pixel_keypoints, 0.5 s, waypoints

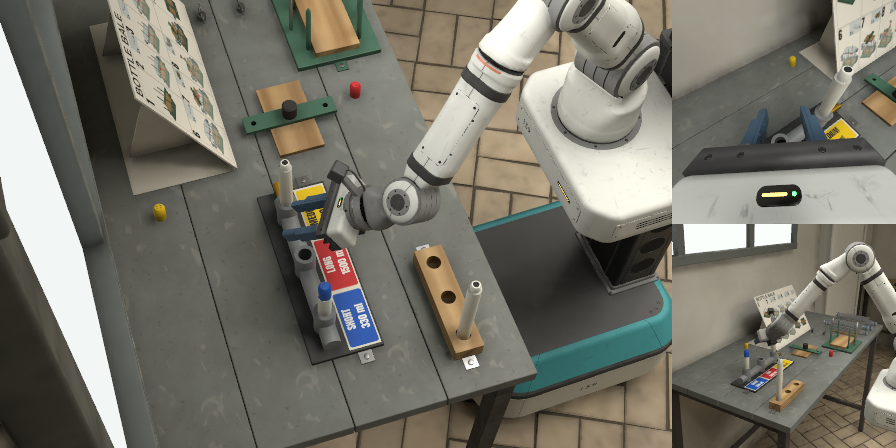R -64 -6 1739, -79 14 60, 24 -83 51, 46. Base. Camera 1617, 1 -53 -85

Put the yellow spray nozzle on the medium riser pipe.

R449511490386533496406486495 B500500500
